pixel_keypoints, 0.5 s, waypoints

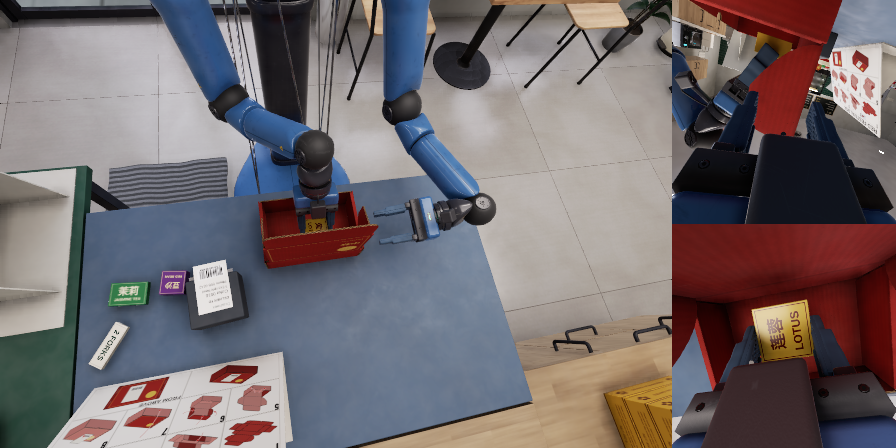R -49 9 764, -4 68 73, -98 12 -16, 56. L 107 8 730, -98 19 7, 17 97 -19, 56. Base. Camera 843, 11 -31 -94

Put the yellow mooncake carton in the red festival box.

R479456499493507498466513500 L595488498547526499541480499 B500500500
